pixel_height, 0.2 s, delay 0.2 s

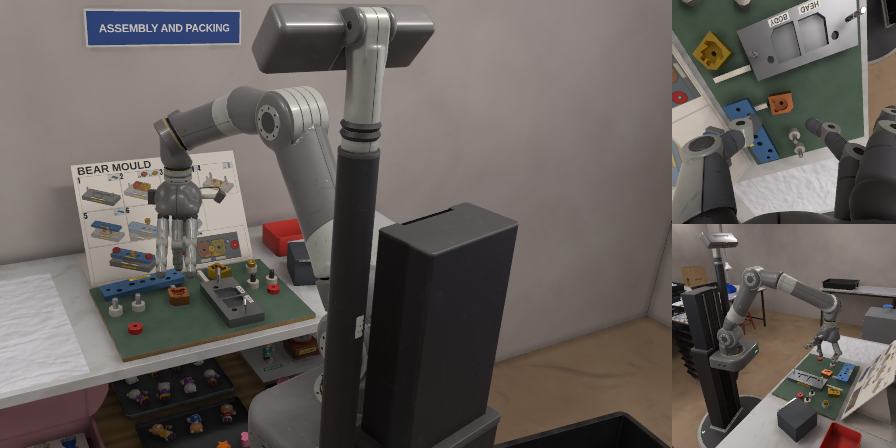R -313 679 1421, 0 100 -3, 14 -3 -99, 59, tips 0 -42 176, 30 123 158, 0 40 178, -30 123 158. Base. Camera 812, 2 38 92, 100 -6 0

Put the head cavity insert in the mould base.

R179257125500500500501t500500500i500501499m500500500r500501499 B500500500
